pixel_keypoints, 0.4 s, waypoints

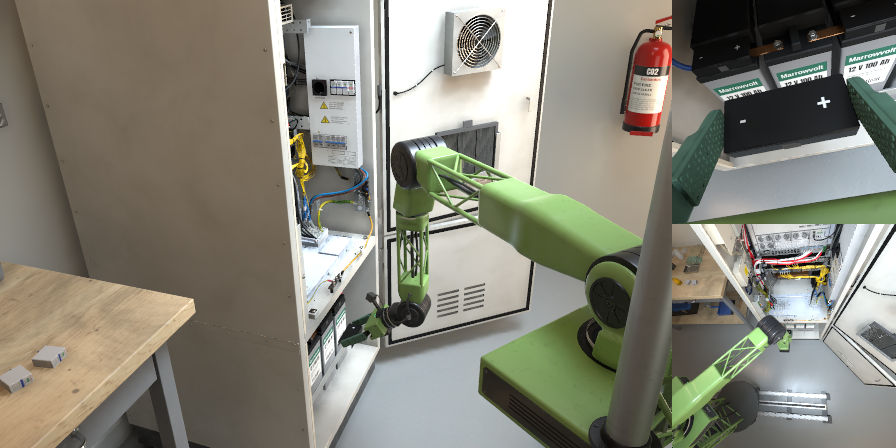R 47 344 1855, -75 40 53, 36 -42 83, 99. Base. Camera 1603, -5 -90 -44

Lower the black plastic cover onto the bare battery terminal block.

R525651531490683533502654527 B500500500
